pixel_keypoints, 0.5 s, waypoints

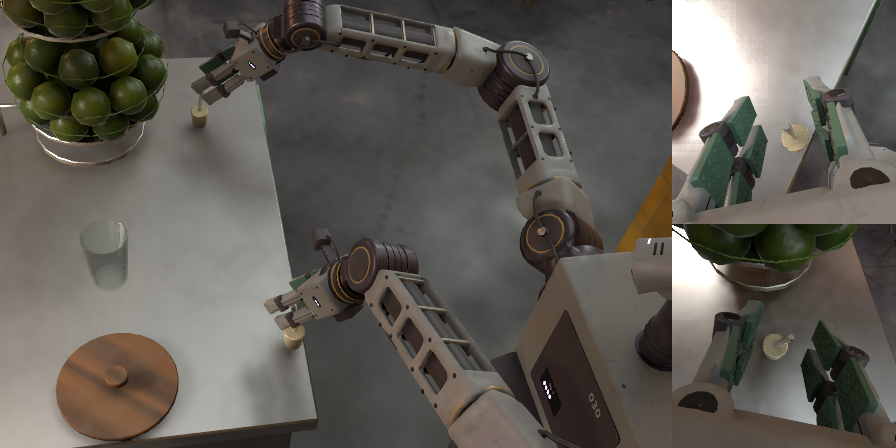R -232 -265 1590, -77 35 53, 15 -70 69, 48. L -67 120 1318, -55 27 79, 63 -49 61, 48. Camera 1190, 11 -63 -77

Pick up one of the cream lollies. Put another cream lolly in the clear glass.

R415247504363306504373274504 L499591501470597501441633500
